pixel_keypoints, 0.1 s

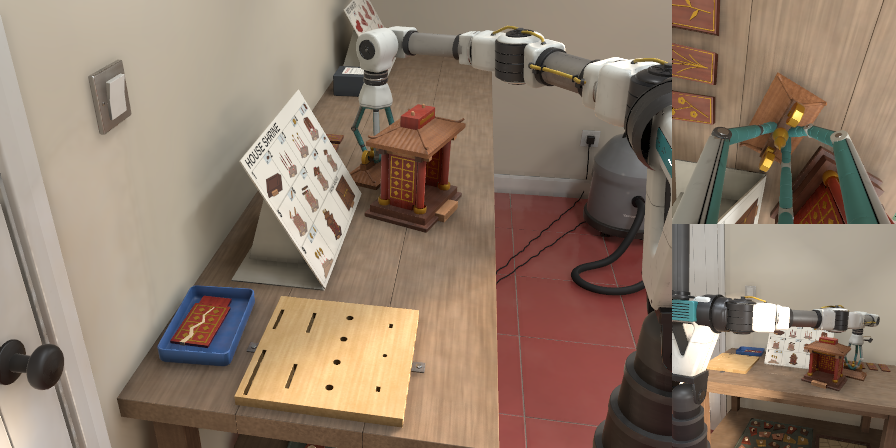R 101 -171 1727, 2 87 49, 86 23 -45, 11, tips 0 -18 201, 6 7 198, -5 7 197. Base. Camera 724, -2 -87 -49

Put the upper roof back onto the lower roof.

R538327496534391494541394497t500516496i494487496m505488496
